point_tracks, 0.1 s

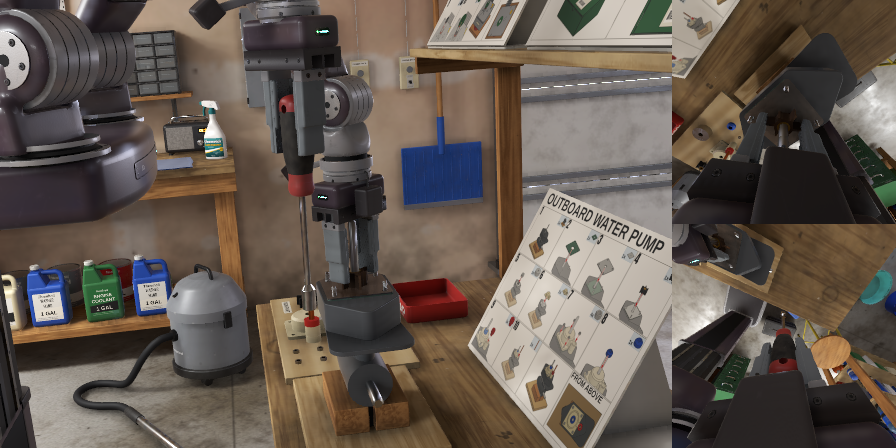R -40 -85 807, 6 97 23, 68 13 -72, 32. L 25 59 1064, 8 97 23, -69 22 -69, 47. Base. Camera 533, -7 -97 -23
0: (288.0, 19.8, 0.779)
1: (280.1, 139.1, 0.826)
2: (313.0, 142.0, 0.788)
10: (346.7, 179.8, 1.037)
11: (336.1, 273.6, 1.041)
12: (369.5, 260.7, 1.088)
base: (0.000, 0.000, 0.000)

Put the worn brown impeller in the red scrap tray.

0: (288.3, 19.5, 0.779)
1: (283.3, 139.1, 0.822)
2: (310.2, 141.3, 0.792)
10: (345.1, 159.4, 1.030)
11: (336.9, 252.9, 1.038)
12: (365.8, 242.6, 1.078)
